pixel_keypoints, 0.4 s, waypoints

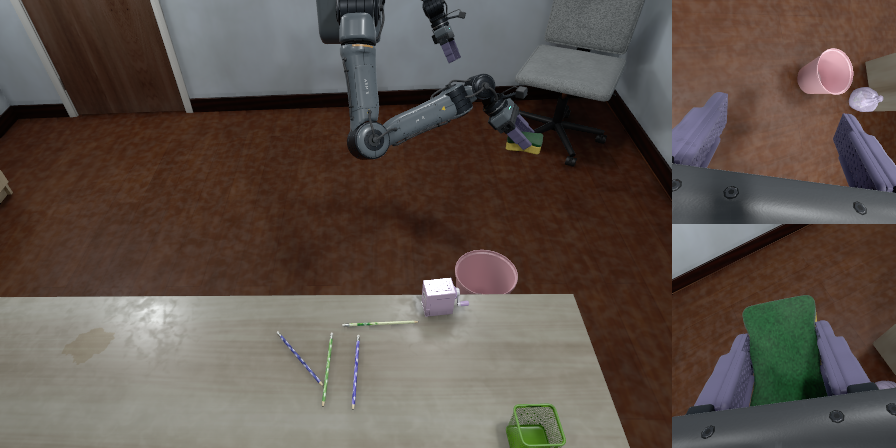R 555 -250 1438, 73 64 23, -38 66 -65, 54. L 467 -659 1956, 43 88 19, -41 38 -83, 94. Base. Camera 1768, -7 -71 -70

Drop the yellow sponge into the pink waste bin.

R661328499690362498687379502 L604208500613253500619249500
